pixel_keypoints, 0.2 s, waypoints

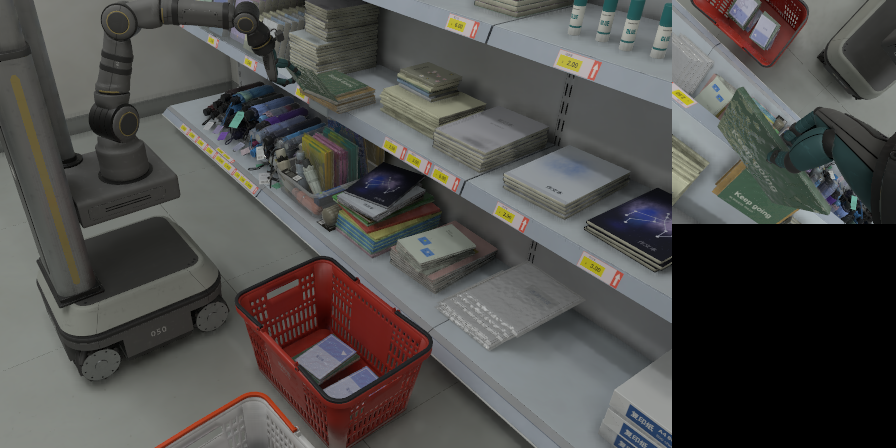R -112 -413 1713, 79 8 61, -35 88 33, 4, tips 16 30 105, 16 48 105, 4 46 104. Base. Camera 1378, 0 -83 -56

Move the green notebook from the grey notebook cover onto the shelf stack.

R421245528457257530456264528t502523490i501486494m500496498 B500500500
